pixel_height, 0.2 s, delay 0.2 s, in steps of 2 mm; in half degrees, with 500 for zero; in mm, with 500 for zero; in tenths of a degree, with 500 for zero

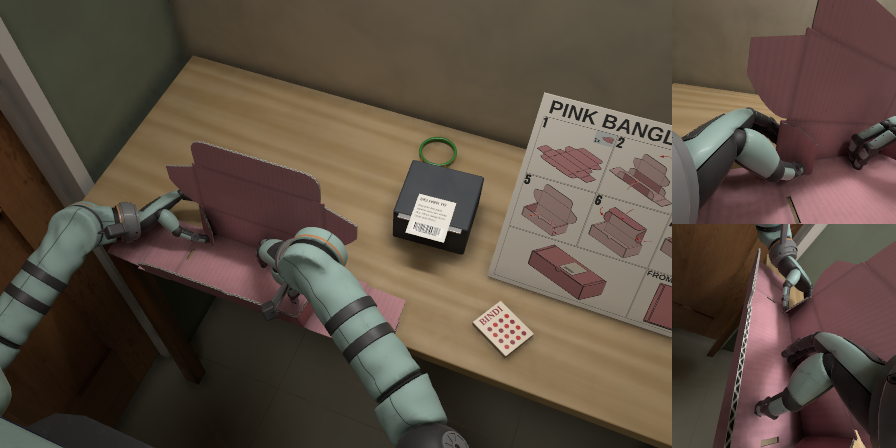R -134 949 530, 0 100 2, -59 -1 81, 68, tips 13 -1 104, 18 80 105, 4 80 105. L -254 939 629, 84 47 -26, -36 13 -92, 33, tips 12 -16 105, 18 -62 105, 4 -61 106. Base. Camera 1743, -4 83 55, 100 5 0

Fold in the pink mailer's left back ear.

R280281392498500500498t500504500i500500500m500503501 L213224405499501500500t501501500i500500500 B500500500
